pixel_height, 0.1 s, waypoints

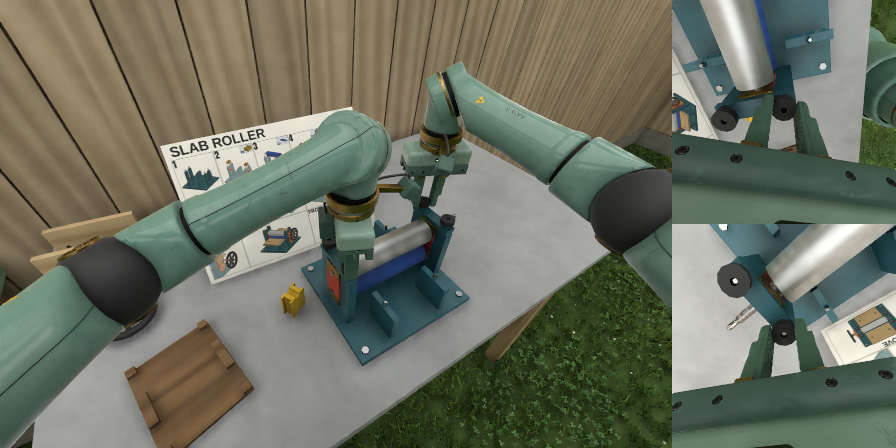R 178 390 488, 0 100 0, -100 0 -9, 24. L 22 388 320, 1 100 1, 9 0 -100, 24. Base. Head -6 43. Camera 562, 0 68 73, 100 0 0

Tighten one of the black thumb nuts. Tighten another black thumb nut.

R423199172500500500476 L349263174500500500476 B500500500
